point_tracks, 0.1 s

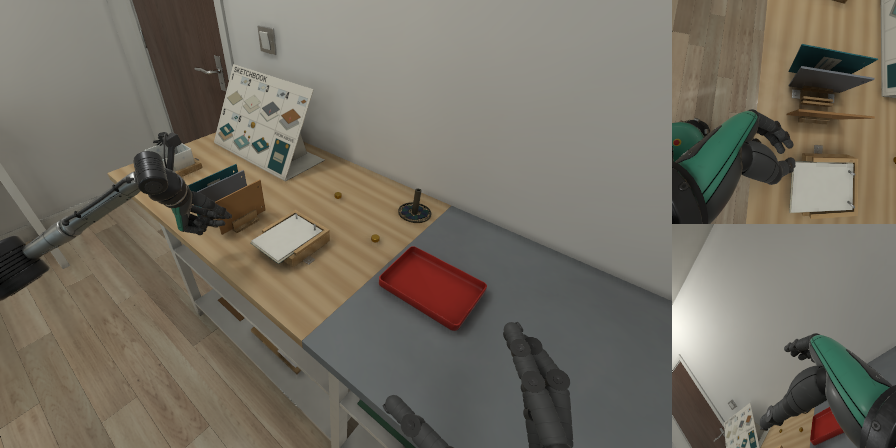R 102 126 300, -39 -66 64, 85 -52 -3, 96, tips 15 -12 123, 21 106 124, 4 106 125, -13 107 122, -28 104 102. L -270 -16 850, 73 30 62, 69 -32 -66, 12, tips 15 -33 124, 24 -60 125, 6 -61 125, -10 -40 64, -21 -39 57. Base. Camera 638, -1 -78 -63
0: (572.0, 552.0, 0.223)
1: (397.1, 408.4, 0.302)
2: (515.7, 337.8, 0.299)
3: (0.015, -0.012, 0.123)
4: (0.021, 0.106, 0.124)
5: (0.004, 0.106, 0.125)
6: (-0.013, 0.107, 0.122)
7: (-0.028, 0.104, 0.102)
10: (170.8, 199.1, 0.776)
11: (225.0, 213.8, 0.840)
12: (218.6, 218.3, 0.861)
13: (0.015, -0.033, 0.124)
14: (0.024, -0.060, 0.125)
15: (0.006, -0.061, 0.125)
16: (-0.010, -0.040, 0.064)
17: (-0.021, -0.039, 0.057)
base: (0.000, 0.000, 0.000)

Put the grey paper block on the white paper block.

0: (571.8, 552.2, 0.223)
1: (396.7, 408.4, 0.301)
2: (515.5, 337.7, 0.298)
10: (163.5, 193.5, 0.780)
11: (217.1, 208.6, 0.850)
12: (210.4, 211.3, 0.872)
15: (0.006, -0.060, 0.125)
16: (-0.010, -0.040, 0.066)
17: (-0.021, -0.039, 0.059)
